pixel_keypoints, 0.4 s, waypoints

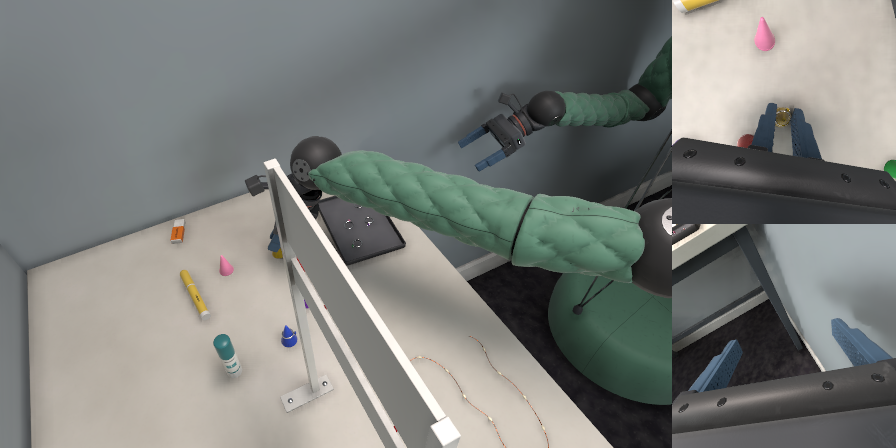R 355 -183 1224, -83 51 24, -15 -61 78, 110. L -118 32 911, -41 64 65, 4 -70 71, 19. Camera 1506, -5 -70 -71

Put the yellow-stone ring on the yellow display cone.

R675356500643414500625377500 L462463504440515502439534506
